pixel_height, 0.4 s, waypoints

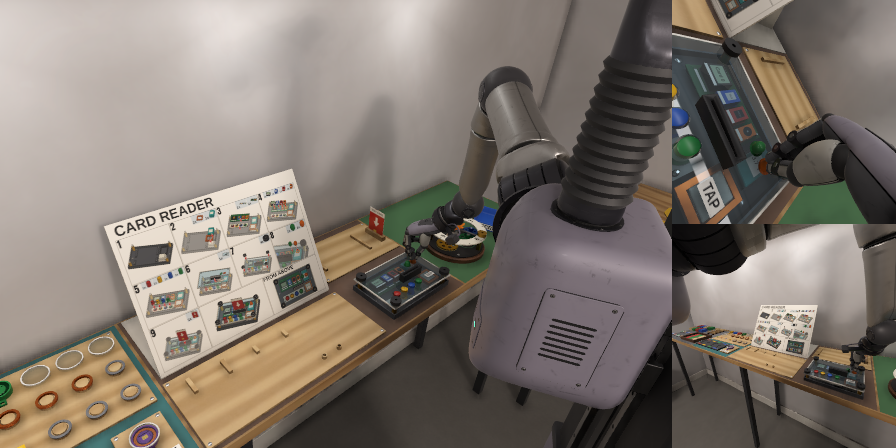R 240 677 973, 0 100 1, -89 -1 46, 0, tips 12 36 104, 20 42 105, 5 42 103, -8 35 51. Base. Camera 724, 3 52 85, 100 -6 0

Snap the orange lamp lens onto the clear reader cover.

R412231106499503500514t500490500i501511500m500511502r500499505 B500500500
